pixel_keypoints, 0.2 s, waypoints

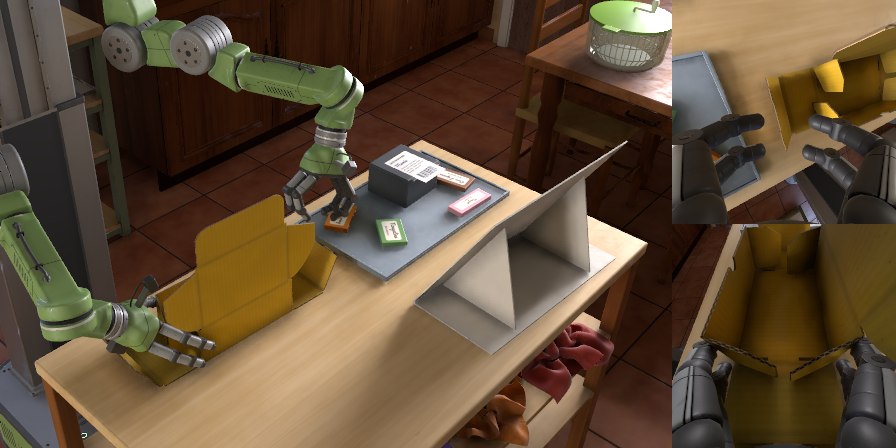R -281 193 1491, 52 22 82, 70 43 -56, 126, tips 19 -76 145, 18 75 146, -18 72 147, -18 -74 147. L -38 -10 1640, -17 95 25, -84 -1 -55, 44, tips 18 32 133, 18 -27 131, -18 -28 131, -18 28 130. Base. Camera 1068, 3 -81 -59

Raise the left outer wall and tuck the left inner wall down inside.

R293648500319631499366690501t500503501i500496501m500499500r500500500 L491404502469493502492493501t500497501i500503499m500502499r500498501 B500500500
